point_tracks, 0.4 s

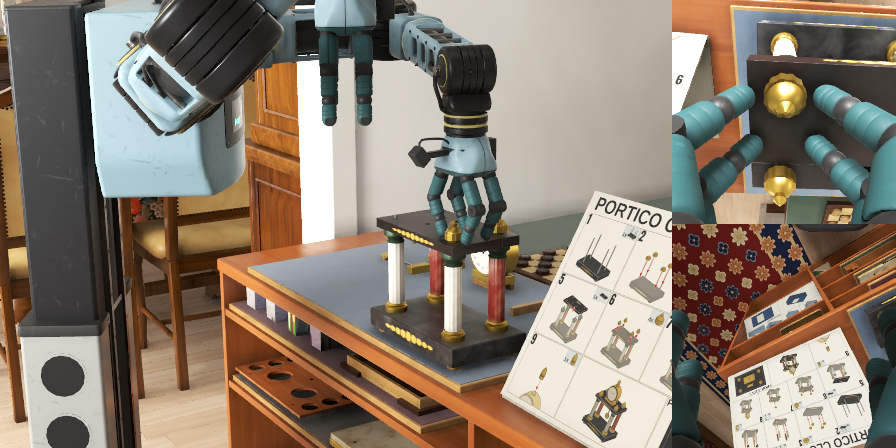R 12 -132 1237, 2 97 25, 1 -25 97, 112, tips 19 -66 131, 19 66 131, -19 66 131, -19 -66 131. L 179 6 1555, 2 97 26, -53 -20 83, 35, tips 19 26 131, 19 -26 131, -19 -22 131, -19 23 131. Base. Camera 603, -2 -97 -25
0: (344.1, -7.7, 1.207)
1: (346.0, 112.2, 1.173)
2: (346.4, 94.9, 1.301)
3: (0.019, -0.066, 0.131)
4: (0.019, 0.066, 0.131)
5: (-0.019, 0.066, 0.131)
6: (-0.019, -0.066, 0.131)
10: (464.7, 142.6, 1.525)
11: (452.1, 223.6, 1.578)
12: (476.7, 231.9, 1.533)
13: (0.019, 0.026, 0.131)
14: (0.019, -0.026, 0.131)
15: (-0.019, -0.022, 0.131)
16: (-0.019, 0.023, 0.131)
base: (0.000, 0.000, 0.000)

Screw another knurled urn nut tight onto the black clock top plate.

0: (343.8, -7.7, 1.207)
1: (345.7, 112.2, 1.173)
2: (346.2, 94.8, 1.301)
10: (460.6, 142.0, 1.529)
11: (444.6, 224.2, 1.576)
12: (476.3, 229.7, 1.543)
13: (0.019, 0.024, 0.131)
14: (0.019, -0.024, 0.131)
15: (-0.019, -0.024, 0.130)
16: (-0.019, 0.024, 0.130)
